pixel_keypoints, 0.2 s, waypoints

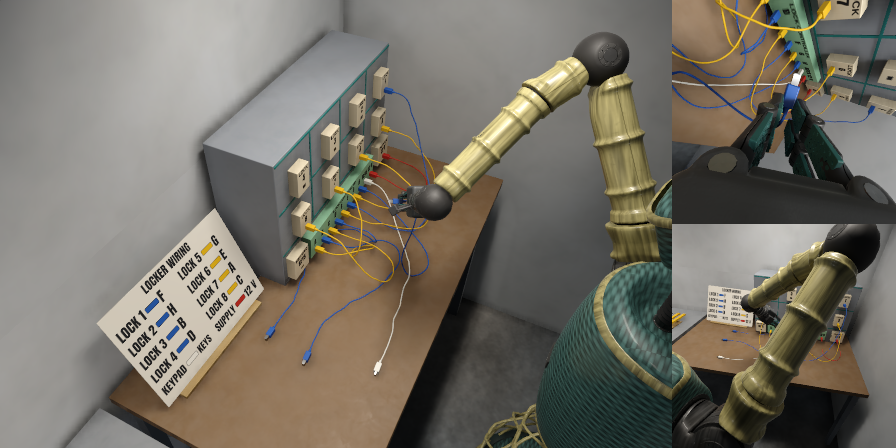R 200 -63 1476, -13 -5 99, 0 -100 -5, 14. Base. Camera 1265, 0 -71 -71

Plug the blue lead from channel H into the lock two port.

R575442523570432520572422517 B500500500
